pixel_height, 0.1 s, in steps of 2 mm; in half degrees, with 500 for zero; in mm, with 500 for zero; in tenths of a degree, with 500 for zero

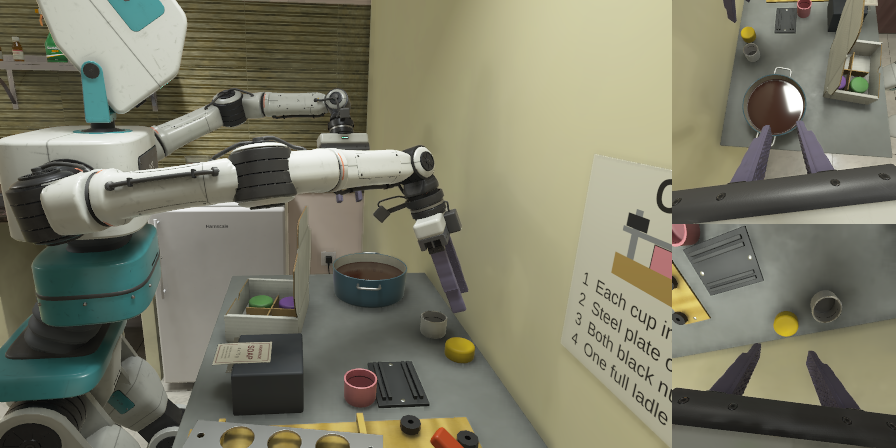R 236 360 766, 38 92 -13, 31 0 95, 74. L 39 257 1127, 13 89 -43, -96 0 -28, 40. Base. Camera 1306, 1 28 96, 100 -2 0

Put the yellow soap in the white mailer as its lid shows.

R459314453500500499500 L348196525 B500500500
